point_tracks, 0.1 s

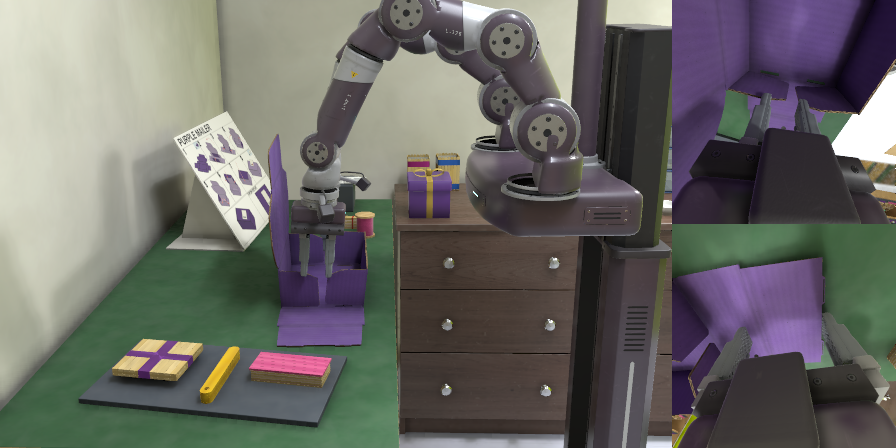R -19 35 1740, 3 97 24, 1 -24 97, 94. L -36 82 1382, -4 96 29, 100 5 -2, 34. Base. Camera 561, -2 -96 -29
0: (325.2, 187.3, 1.711)
1: (326.3, 244.9, 1.684)
2: (327.1, 232.1, 1.795)
10: (317.9, 204.6, 1.347)
11: (330.2, 268.2, 1.382)
12: (300.9, 266.7, 1.382)
base: (0.000, 0.000, 0.000)

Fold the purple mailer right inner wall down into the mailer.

0: (324.3, 181.8, 1.701)
1: (325.6, 239.5, 1.674)
2: (326.3, 227.4, 1.784)
10: (316.6, 210.4, 1.350)
11: (330.5, 273.7, 1.385)
12: (300.3, 272.6, 1.386)
base: (0.000, 0.000, 0.001)
